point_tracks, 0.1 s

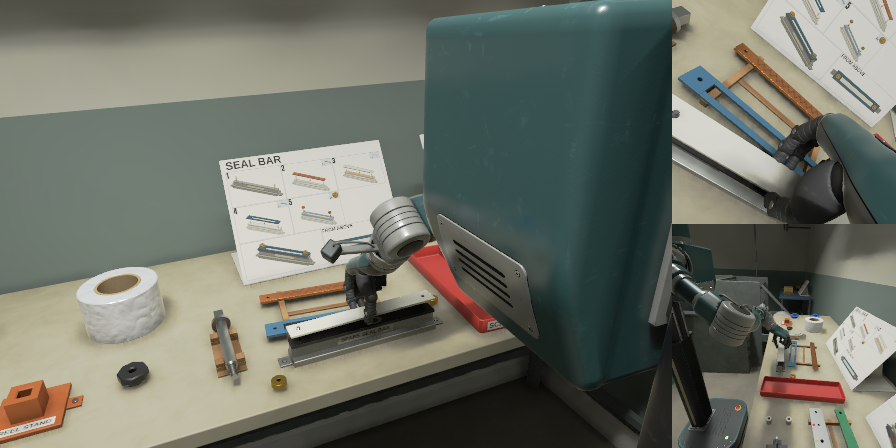R 49 156 838, 3 93 36, -35 -33 88, 29, tips 15 25 124, 24 68 125, 7 68 125, -10 42 56, -22 42 51. Camera 526, -5 -93 -37
0: (361.1, 248.6, 0.795)
1: (367.5, 316.1, 0.817)
2: (356.6, 302.9, 0.859)
3: (0.015, 0.025, 0.124)
4: (0.024, 0.068, 0.125)
5: (0.007, 0.068, 0.125)
6: (-0.010, 0.042, 0.056)
7: (-0.022, 0.042, 0.051)

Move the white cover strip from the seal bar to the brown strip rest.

0: (361.1, 248.5, 0.795)
1: (365.8, 314.0, 0.823)
2: (358.2, 304.7, 0.853)
3: (0.017, 0.046, 0.117)
4: (0.023, 0.057, 0.122)
5: (0.006, 0.058, 0.121)
7: (-0.021, 0.041, 0.052)
